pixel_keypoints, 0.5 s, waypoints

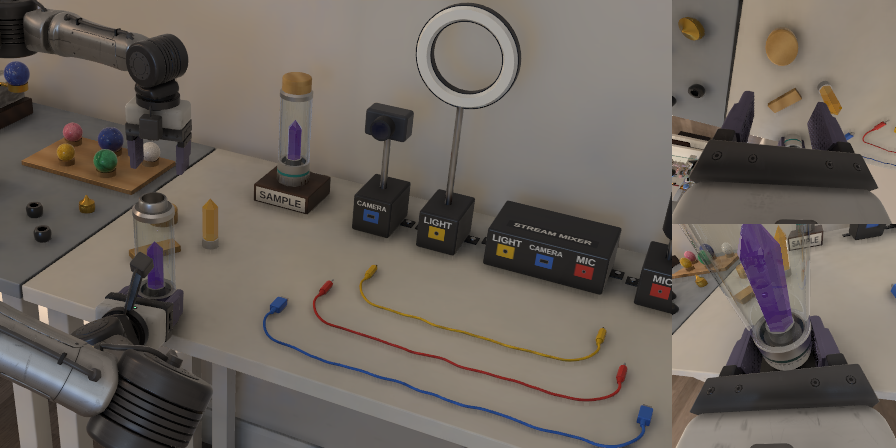R -268 113 1447, 23 -33 92, 97 16 -18, 58. L -291 -104 1611, -6 88 48, 98 14 -12, 67. Base. Camera 828, 6 -88 -48

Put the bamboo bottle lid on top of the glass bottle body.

R285663500297605500342617501 L324348542352442550300445532 B500500500
